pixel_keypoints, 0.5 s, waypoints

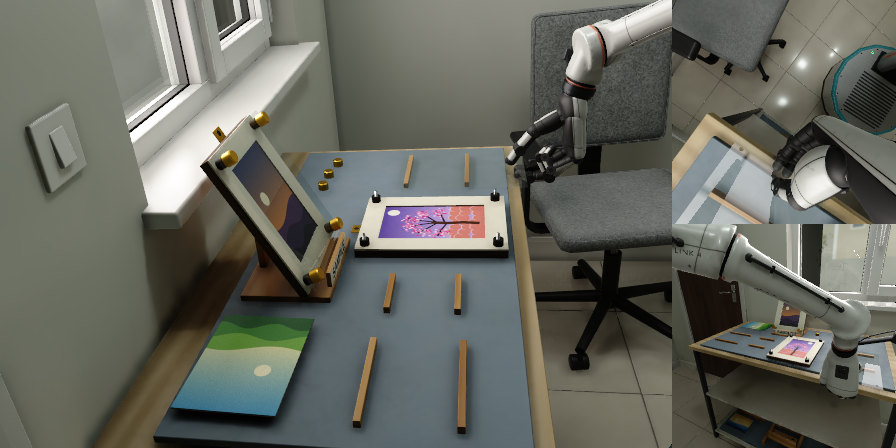R 399 -130 1451, -76 49 43, 63 73 27, 9, tips 22 51 176, 34 81 178, 9 81 178, -14 57 94, -30 55 85. Base. Camera 632, -10 -88 -47

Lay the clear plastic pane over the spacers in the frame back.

R730365500677404501683415499t501510497i499496498m499496498r499500498l500500498 B500500500
